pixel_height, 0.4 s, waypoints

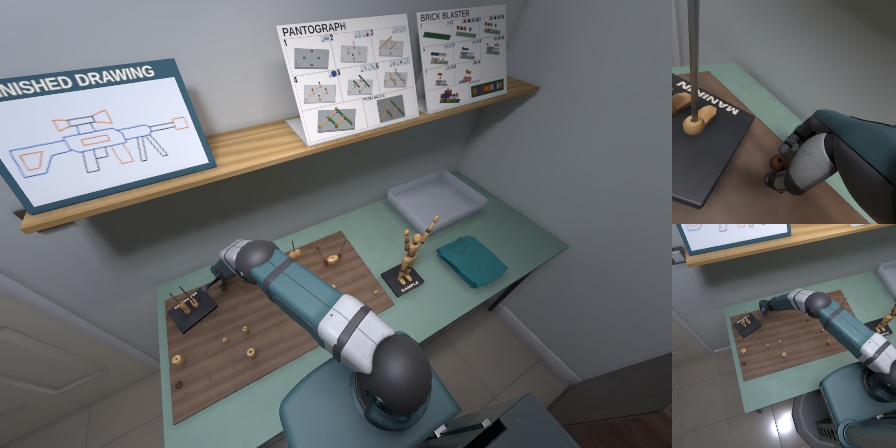R -470 922 526, -12 98 -13, -62 3 78, 19, tips 15 23 125, 16 70 126, 6 43 74. Base. Head -28 47. Camera 947, 0 73 68, 100 0 0

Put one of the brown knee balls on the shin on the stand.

R220283023500500500492t500506500i500495500m500500500 B500500500
